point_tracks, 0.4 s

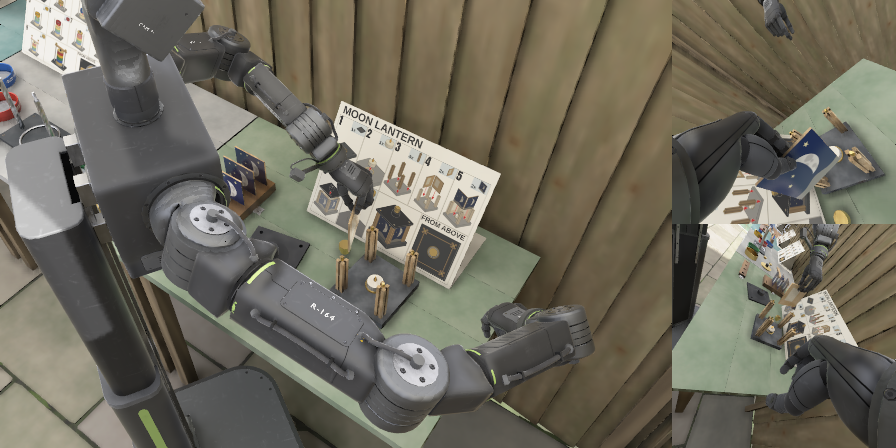R 278 208 1092, -1 64 77, -44 -69 57, 18, tips 12 17 105, 13 61 105, 5 36 62, -8 33 55, -18 33 50. L 40 -34 1312, 5 61 79, -90 -30 30, 0, tips 13 -33 104, 17 -45 106, 3 -44 104, -11 -42 102, -23 -41 92. Base. Camera 2020, 1 -65 -76
0: (509.2, 304.5, 1.001)
1: (500.6, 350.7, 1.081)
2: (487.6, 333.1, 1.103)
3: (0.012, 0.017, 0.105)
4: (0.013, 0.061, 0.105)
5: (0.005, 0.036, 0.062)
6: (-0.008, 0.033, 0.055)
7: (-0.018, 0.033, 0.050)
10: (352.2, 167.7, 1.217)
11: (349.7, 205.2, 1.315)
12: (358.4, 208.1, 1.309)
13: (0.013, -0.033, 0.104)
14: (0.017, -0.045, 0.106)
15: (0.003, -0.044, 0.104)
16: (-0.011, -0.042, 0.102)
17: (-0.023, -0.041, 0.092)
base: (0.000, 0.000, 0.000)

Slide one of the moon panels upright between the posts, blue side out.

0: (509.0, 304.3, 1.001)
1: (500.4, 350.5, 1.081)
2: (487.5, 333.0, 1.103)
3: (0.013, 0.017, 0.105)
10: (348.4, 172.9, 1.222)
11: (346.7, 211.2, 1.318)
12: (355.5, 214.0, 1.312)
13: (0.011, -0.047, 0.099)
14: (0.017, -0.034, 0.102)
15: (0.003, -0.043, 0.104)
16: (-0.010, -0.040, 0.101)
